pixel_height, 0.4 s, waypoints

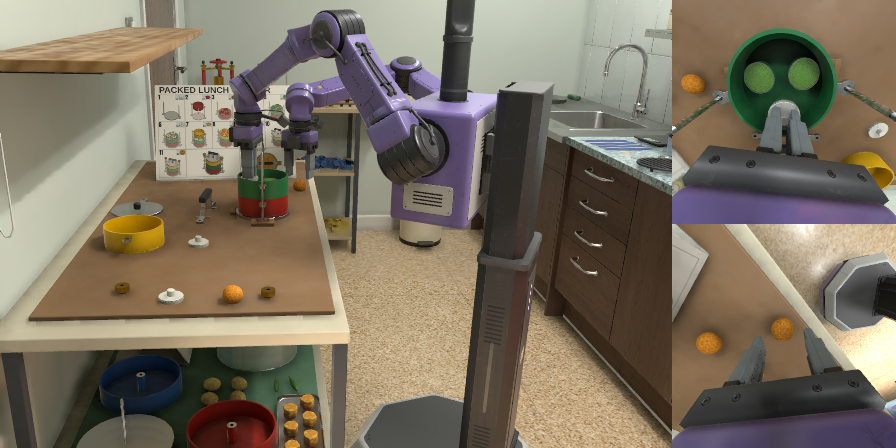R -94 473 1792, 0 100 0, 91 0 -42, 54. L -209 417 1579, 0 100 0, -16 0 -99, 13. Base. Camera 536, 1 33 94, 100 -2 0

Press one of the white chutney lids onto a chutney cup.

R298172064 L248174110500500500512 B500500500
